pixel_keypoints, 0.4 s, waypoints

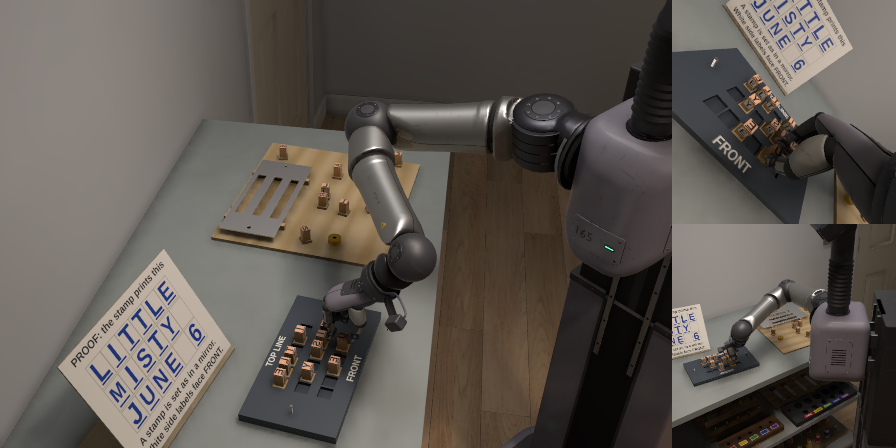R 11 176 1236, -1 78 62, -96 -17 21, 4, tips 14 27 104, 13 49 105, 6 38 53, -8 36 47. Base. Camera 935, 0 -80 -61

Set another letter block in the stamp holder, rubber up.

R507586504512671504501667503t501515495i502487495m500499501r500500500
